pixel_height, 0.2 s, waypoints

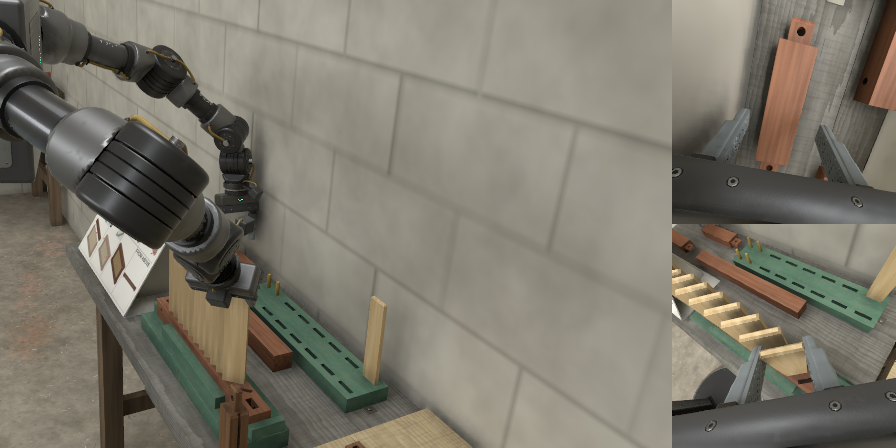R -117 543 1032, 15 71 69, 98 -1 -21, 41. L -199 703 1684, 9 98 -15, -84 -1 -54, 72. Base. Camera 790, 4 35 93, 100 -10 0

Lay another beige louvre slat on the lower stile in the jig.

R236297247500500500511 L237236087
